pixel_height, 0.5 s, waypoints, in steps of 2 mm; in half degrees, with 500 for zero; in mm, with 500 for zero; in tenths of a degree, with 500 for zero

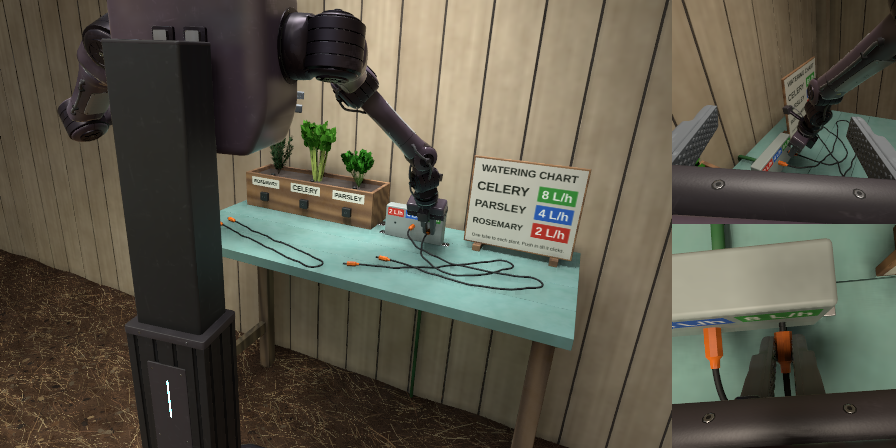R 303 516 1368, 22 88 42, 89 0 -47, 13. L -99 141 1350, 100 7 4, 2 19 -98, 110. Base. Camera 1394, 1 35 94, 100 -3 0

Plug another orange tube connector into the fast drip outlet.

R429227440501500500487 L298101626
